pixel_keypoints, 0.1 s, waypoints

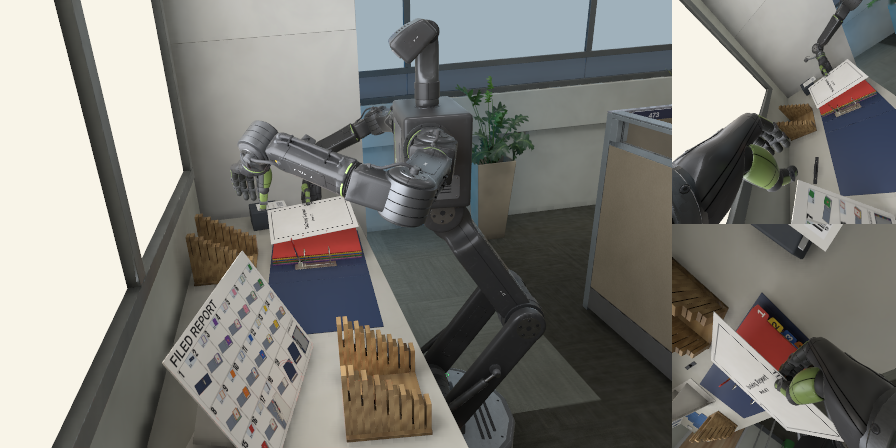R -102 -71 1882, 9 53 -84, -9 85 52, 0, tips 15 42 123, 20 53 125, 3 50 123, -12 47 120, -27 55 108. L -170 -56 1171, -2 81 59, 35 55 -75, 29, tips 15 -25 124, 21 -69 125, 4 -69 125, -12 -70 122, -27 -72 109. Base. Camera 775, -7 -92 -38

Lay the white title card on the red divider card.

R475457505475476504475483504t502535480i500481491m501492496r501497499l500500500 L421391500427469502422454498t500501500i500501500m500500500r500499500l500500500 B500500500
